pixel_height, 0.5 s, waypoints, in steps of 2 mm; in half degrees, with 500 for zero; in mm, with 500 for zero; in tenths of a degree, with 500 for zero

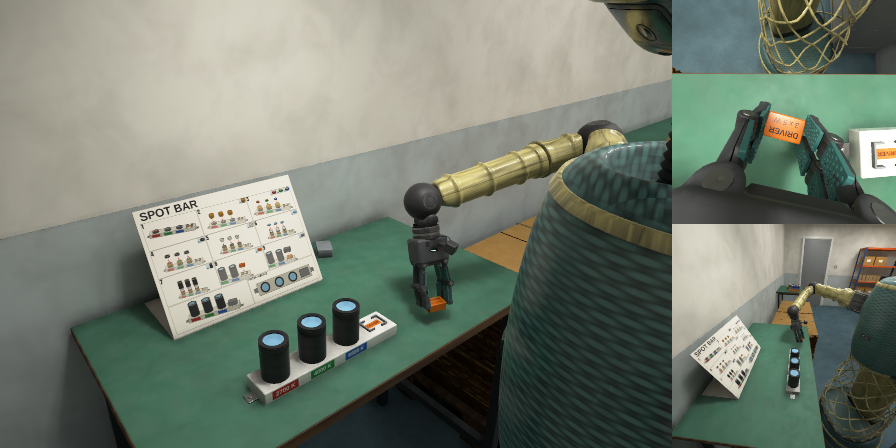R 229 641 1000, 13 94 -31, -93 1 -37, 45. Base. Camera 1496, 0 41 91, 100 0 0

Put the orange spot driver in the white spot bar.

R394292454500475500493 B500500500
